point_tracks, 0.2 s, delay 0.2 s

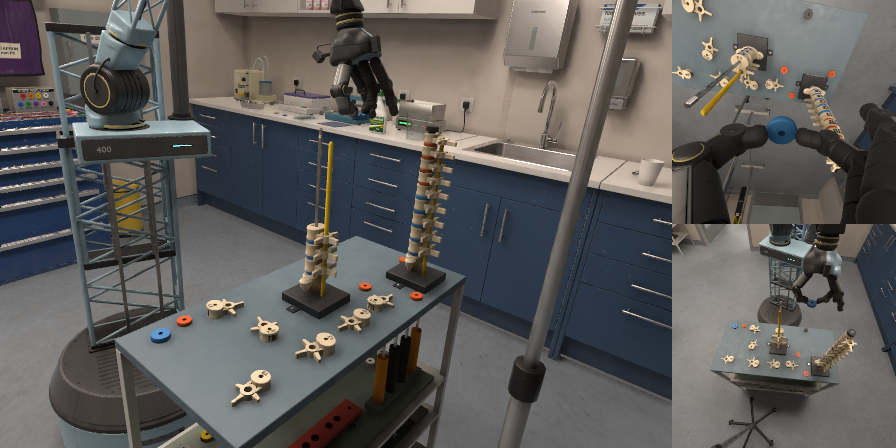R 54 -244 999, 13 96 25, 57 -28 78, 30, tips 0 -31 158, 30 100 174, 0 23 160, -30 100 174. Camera 557, 6 -93 -36
0: (352.8, 56.2, 0.970)
1: (353.5, 114.1, 0.979)
2: (365.4, 112.1, 1.019)
3: (0.000, -0.031, 0.158)
4: (0.030, 0.100, 0.174)
5: (0.000, 0.023, 0.160)
6: (-0.030, 0.100, 0.174)

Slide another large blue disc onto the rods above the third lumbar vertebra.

0: (325.7, 37.9, 0.885)
1: (324.3, 101.7, 0.908)
2: (334.2, 100.5, 0.936)
3: (0.000, -0.028, 0.156)
4: (0.030, 0.100, 0.173)
5: (0.000, 0.017, 0.158)
